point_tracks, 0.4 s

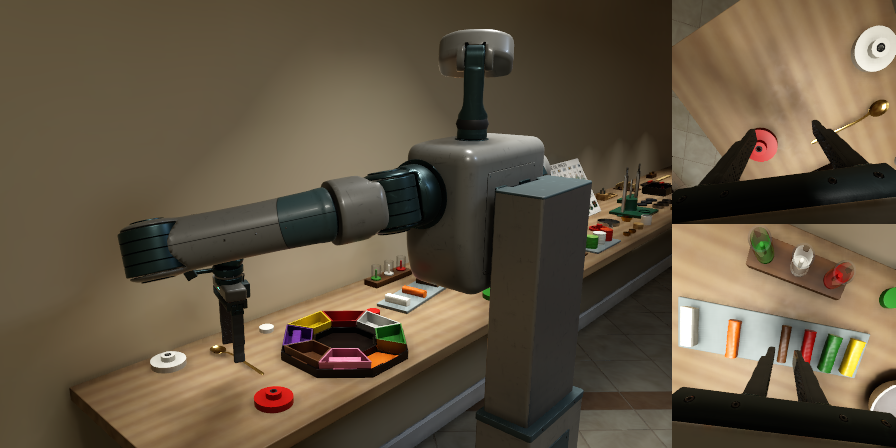R 319 131 2093, 2 97 25, 56 -22 80, 31. L -241 289 1422, 2 97 25, -41 -22 88, 95. Base. Camera 764, -1 -97 -26
0: (428.1, 227.3, 2.063)
1: (424.1, 262.8, 2.073)
2: (430.5, 258.9, 2.114)
10: (229.0, 298.5, 1.392)
11: (225.9, 336.9, 1.473)
12: (238.9, 356.7, 1.371)
base: (0.000, 0.000, 0.000)

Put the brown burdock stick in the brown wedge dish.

0: (427.9, 239.0, 2.076)
1: (423.7, 274.2, 2.086)
2: (430.2, 270.1, 2.127)
10: (229.0, 298.6, 1.391)
11: (225.9, 336.9, 1.473)
12: (238.9, 356.7, 1.371)
